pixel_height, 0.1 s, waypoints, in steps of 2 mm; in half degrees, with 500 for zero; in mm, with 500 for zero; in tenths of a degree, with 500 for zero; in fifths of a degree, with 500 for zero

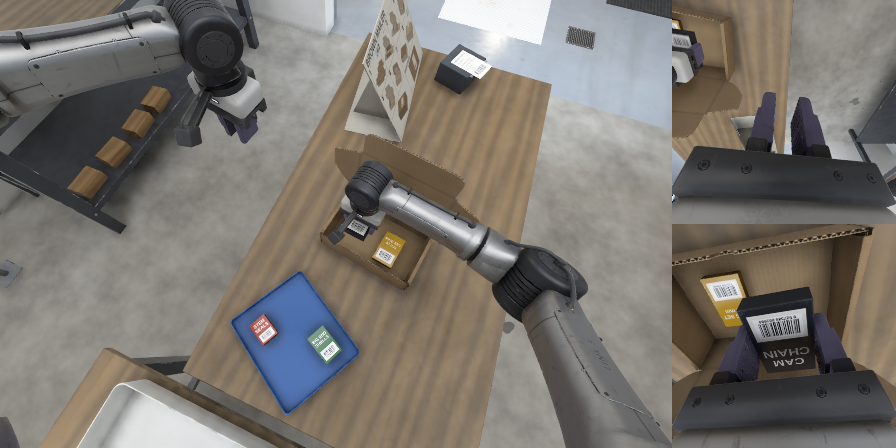R 64 688 291, 0 100 0, -87 0 49, 54. L -164 424 354, -3 100 0, -85 -3 52, 20. Base. Head 3 68. Camera 1618, 0 93 38, 100 0 0

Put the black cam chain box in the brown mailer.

R362222451500495500491 L240127597500498500500 B500500500
